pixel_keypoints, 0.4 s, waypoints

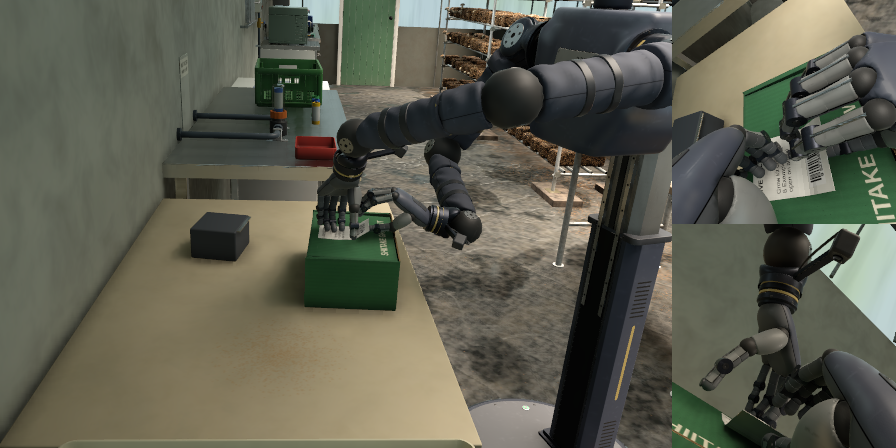R 63 -11 1313, -93 34 14, -37 -87 -33, 25, tips 15 24 124, 21 65 125, 4 65 125, -12 65 122, -28 64 109. L 22 11 1284, 2 98 18, 33 16 -93, 72, tips 15 -4 125, 21 -90 125, 3 -92 125, -13 -90 121, -28 -92 108. Base. Camera 1406, 4 -93 -36

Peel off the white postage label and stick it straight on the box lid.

R581462500533506501524475499t500496499i500502500m500501500r500501500l501506500 L510425500519514502505504498t500500500i501501501m501501500r500500500l500500500 B500500500
